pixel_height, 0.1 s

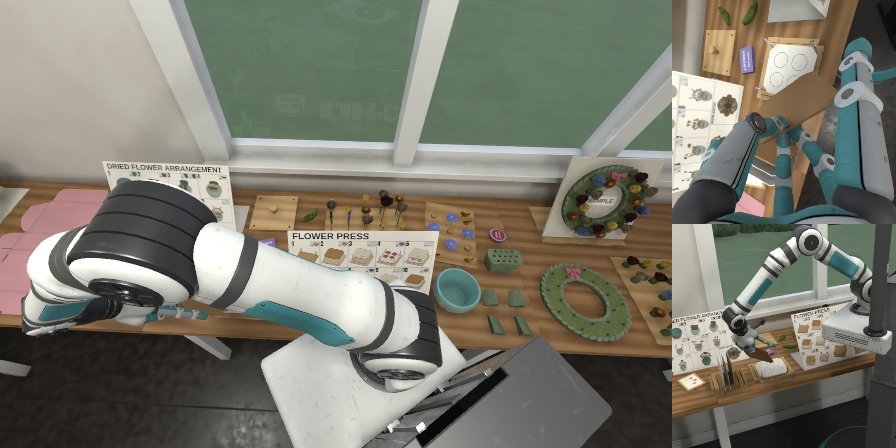R -401 711 279, 35 83 43, -63 55 -55, 1, tips 0 -8 145, 98 -32 141, 6 7 147, -6 7 147, -89 -29 145. Base. Camera 942, 0 82 58, 100 0 0

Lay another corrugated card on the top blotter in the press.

R187301216520486490499t500512492i502499498m491489491r509489491l500500500 B500500500
